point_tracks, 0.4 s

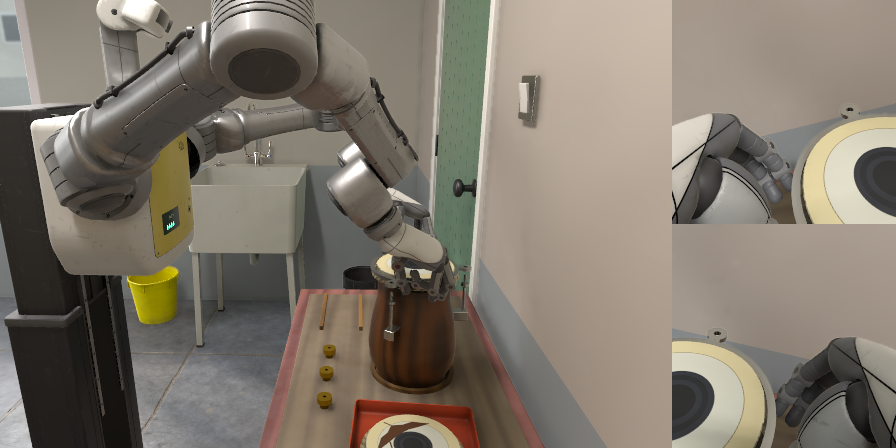R 147 115 880, 4 81 59, 96 12 -23, 31, tips 15 27 134, 25 74 136, 7 75 135, -11 43 70. L 158 64 1056, 1 100 -5, -99 0 -16, 32, tips 15 -26 134, 26 -75 135, 6 -75 135, -11 -44 71. Base. Camera 595, -1 -96 -28
0: (422.9, 234.2, 0.810)
1: (404.2, 286.0, 0.886)
2: (433.1, 290.5, 0.874)
3: (0.015, 0.027, 0.134)
4: (0.025, 0.074, 0.136)
5: (0.007, 0.075, 0.135)
6: (-0.011, 0.043, 0.070)
10: (408.8, 196.6, 1.062)
11: (397.7, 253.2, 1.052)
12: (421.5, 253.0, 1.060)
13: (0.015, -0.026, 0.134)
14: (0.026, -0.075, 0.135)
15: (0.006, -0.075, 0.135)
16: (-0.011, -0.044, 0.071)
base: (0.000, 0.000, 0.000)

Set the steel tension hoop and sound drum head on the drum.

0: (423.0, 235.0, 0.812)
1: (404.5, 286.5, 0.889)
2: (433.0, 290.9, 0.877)
3: (0.015, 0.028, 0.134)
4: (0.025, 0.073, 0.135)
6: (-0.011, 0.043, 0.069)
10: (408.8, 197.9, 1.060)
11: (397.9, 254.6, 1.049)
12: (421.5, 254.3, 1.058)
14: (0.025, -0.074, 0.134)
